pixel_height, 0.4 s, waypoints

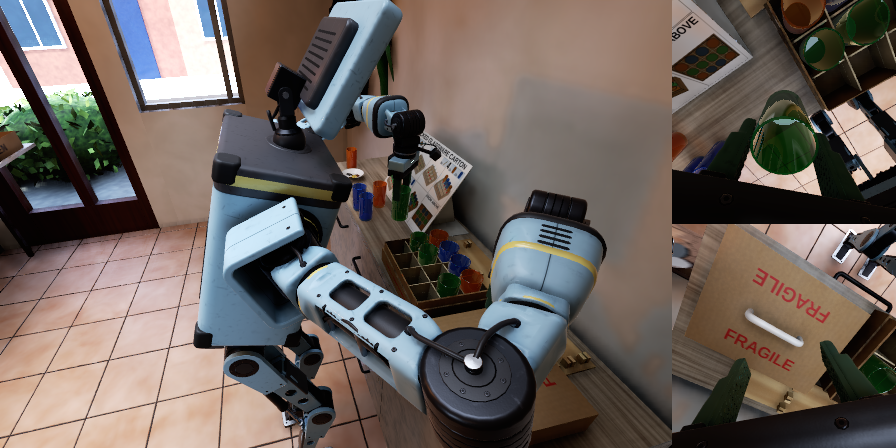R 312 477 409, 0 100 1, -82 -1 57, 70. L 183 475 871, 0 100 0, -56 0 -83, 55. Base. Camera 689, -2 56 83, 100 3 0

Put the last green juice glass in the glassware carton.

R512310212500500500500 L428217212500500499492 B500500500
